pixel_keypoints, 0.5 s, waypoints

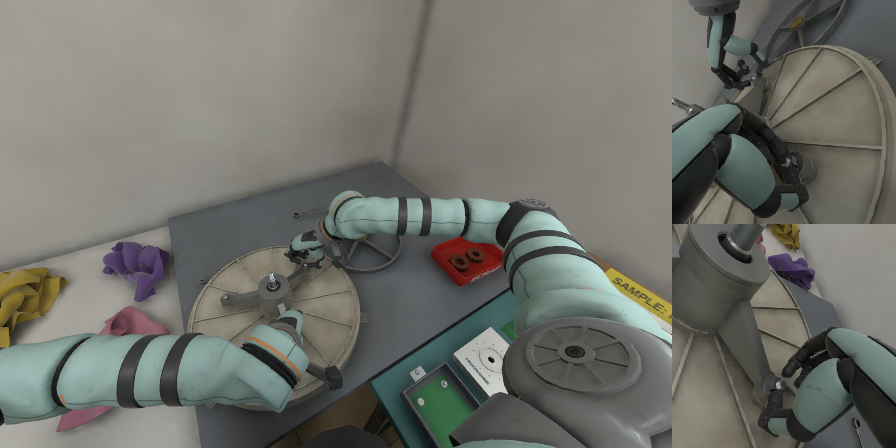R -73 98 618, -5 73 68, -96 -22 17, 11, tips 15 23 91, 15 56 91, 6 37 62. L -76 222 483, -4 73 68, 5 68 -73, 6, tips 14 -24 90, 15 -49 92, 5 -37 62. Base. Head -30 38. Camera 562, 4 -73 -68

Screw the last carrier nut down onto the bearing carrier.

R466506499475563499461557501t500500500i501500500m500500500 L455627505455681512464672492t501491497i502507496m500500496 B500500500 E499500
